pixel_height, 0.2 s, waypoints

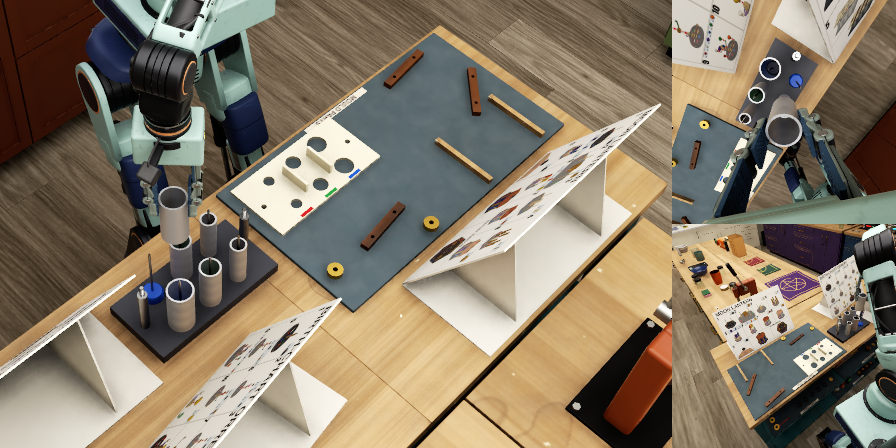R -127 1299 962, 1 100 1, -100 1 -3, 43. Base. Camera 1539, 7 81 58, 100 -9 0

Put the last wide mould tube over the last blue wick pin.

R151213233499500500495 B500500500
